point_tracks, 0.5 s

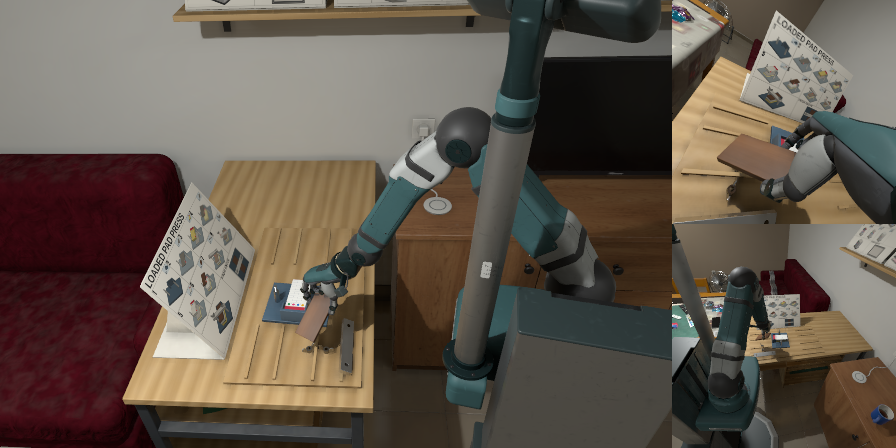R -40 196 1266, 1 82 57, -84 -30 45, 33, tips 16 13 124, 15 77 125, 6 44 63. Base. Camera 1099, -4 -78 -63
0: (317.5, 265.2, 1.198)
1: (327.7, 307.6, 1.254)
2: (309.9, 299.6, 1.278)
3: (0.016, 0.013, 0.124)
4: (0.015, 0.077, 0.125)
5: (0.006, 0.044, 0.063)
base: (0.000, 0.000, 0.000)

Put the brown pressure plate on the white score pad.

0: (317.6, 265.1, 1.199)
1: (325.3, 306.2, 1.258)
2: (312.5, 300.5, 1.275)
3: (0.016, 0.034, 0.121)
4: (0.017, 0.057, 0.121)
base: (0.041, 0.000, -0.026)
